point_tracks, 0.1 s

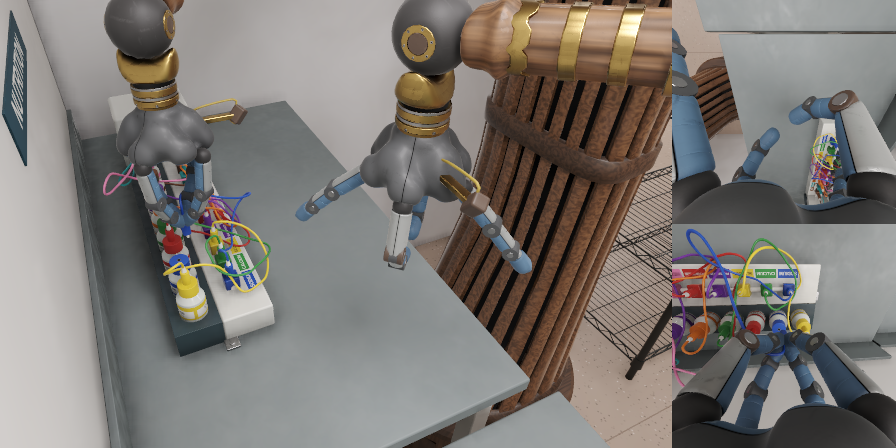R -240 -16 802, 2 83 56, -34 53 -77, 1, tips 0 -11 178, 10 0 179, 0 9 179, -10 1 179. L 93 31 685, -1 78 63, -34 59 -73, 25, tips 0 23 162, 146 0 157, 1 -22 162, -146 0 157. Base. Camera 1562, 1 -78 -63
0: (165.5, 142.2, 0.734)
1: (184.8, 209.4, 0.810)
2: (177.2, 216.2, 0.794)
3: (0.000, -0.011, 0.178)
4: (0.010, 0.000, 0.179)
5: (0.000, 0.009, 0.179)
6: (-0.010, 0.001, 0.179)
10: (414.7, 169.9, 0.610)
11: (400.8, 256.9, 0.668)
12: (409.0, 235.7, 0.702)
13: (0.000, 0.023, 0.162)
14: (0.146, 0.000, 0.157)
15: (0.001, -0.022, 0.162)
16: (-0.146, 0.000, 0.157)
base: (0.000, 0.000, 0.000)

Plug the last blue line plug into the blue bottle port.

0: (154.5, 155.2, 0.735)
1: (173.4, 219.8, 0.813)
2: (165.7, 227.0, 0.797)
3: (0.000, 0.007, 0.166)
4: (-0.020, 0.000, 0.157)
5: (0.000, -0.019, 0.158)
6: (0.019, 0.000, 0.158)
10: (415.4, 169.6, 0.610)
11: (402.0, 256.6, 0.668)
12: (410.3, 235.4, 0.701)
14: (0.146, 0.000, 0.158)
15: (0.001, -0.023, 0.162)
16: (-0.147, 0.000, 0.156)
